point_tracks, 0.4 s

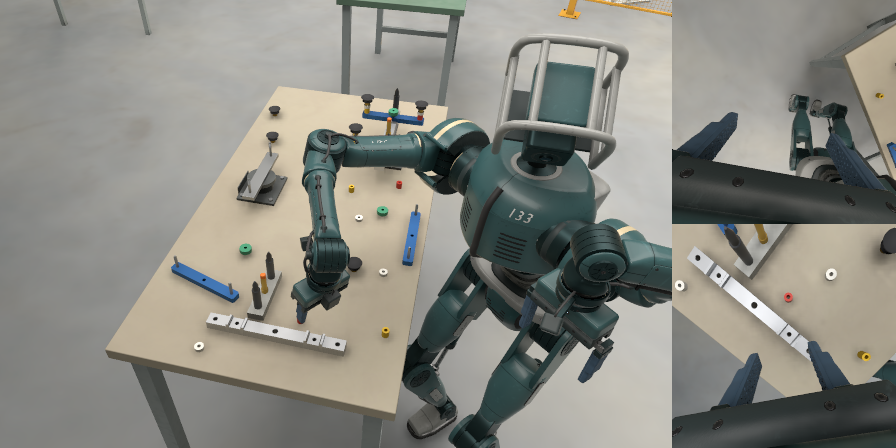R -46 181 1164, -16 59 79, 78 -41 47, 58. L 346 193 865, -1 74 67, -53 -57 63, 110. Base. Camera 1065, 1 -74 -67
0: (321.5, 279.2, 1.069)
1: (298.5, 317.0, 1.146)
2: (328.0, 299.0, 1.183)
10: (577.0, 295.4, 0.785)
11: (523.3, 317.2, 0.906)
12: (587.8, 375.6, 0.825)
base: (0.000, 0.000, 0.000)

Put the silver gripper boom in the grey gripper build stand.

0: (307.3, 287.0, 1.105)
1: (284.9, 327.2, 1.172)
2: (306.7, 303.7, 1.221)
10: (577.0, 295.6, 0.785)
11: (523.3, 317.3, 0.906)
12: (587.8, 375.7, 0.825)
